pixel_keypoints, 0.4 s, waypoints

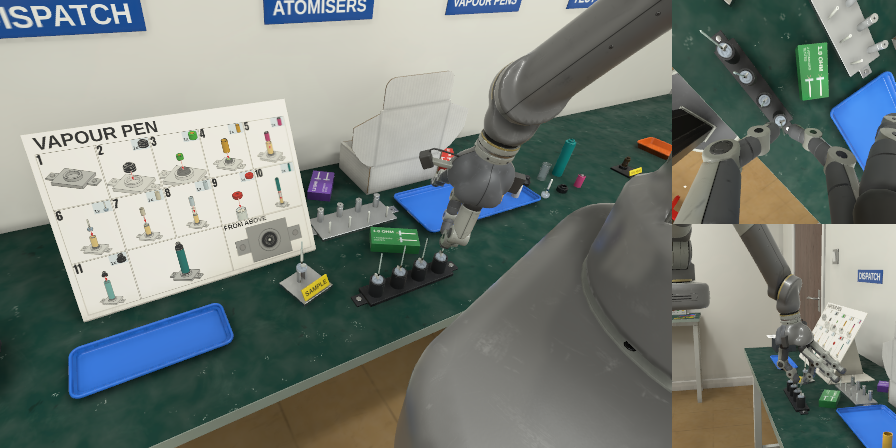R 204 13 734, -18 68 71, 20 -68 71, 10, tips 0 -18 176, 30 124 158, 0 16 178, -30 124 157. Camera 1354, 6 -79 -61

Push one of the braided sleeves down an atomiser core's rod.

R626389483584472479586453485t500500500i500501498m500501500r500500500
